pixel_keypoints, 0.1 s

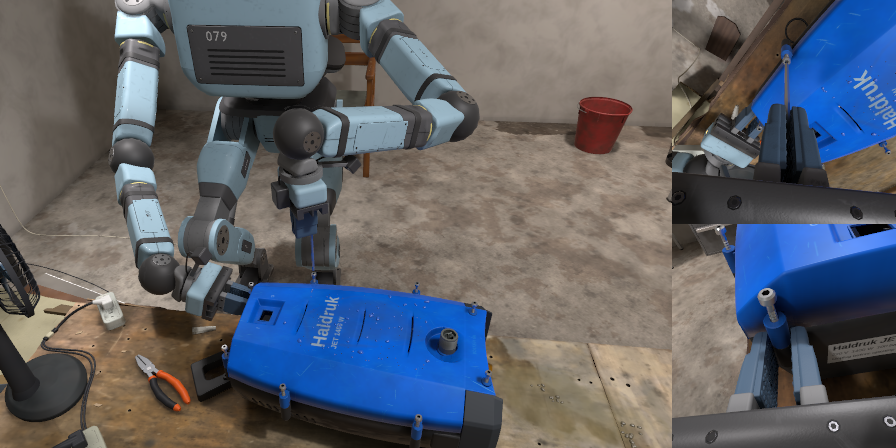R -166 148 908, 95 31 1, -18 56 -81, 15. L -55 6 833, 1 82 57, 40 52 -75, 3. Camera 742, -1 -82 -57

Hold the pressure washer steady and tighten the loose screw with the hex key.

R351586500414611494410622507 L464416505470512507466504502
